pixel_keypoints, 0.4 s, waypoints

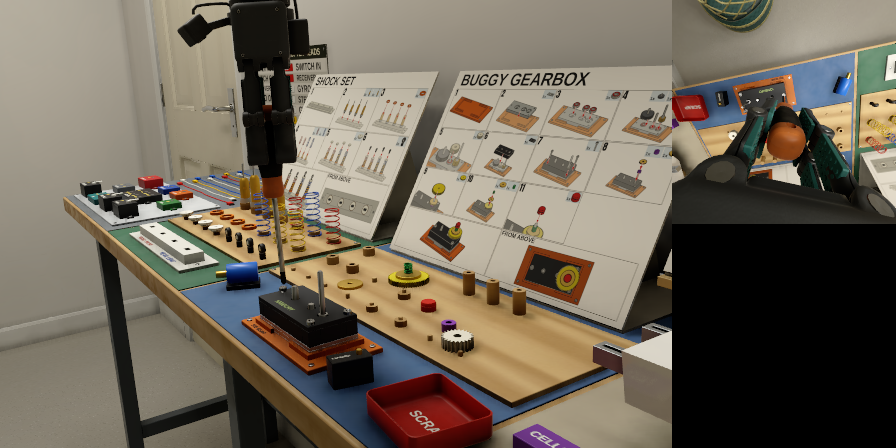R -70 -87 745, 7 97 24, -4 -24 97, 30. Camera 291, -6 -97 -24

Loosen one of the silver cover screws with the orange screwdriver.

R426223502432395509439387496
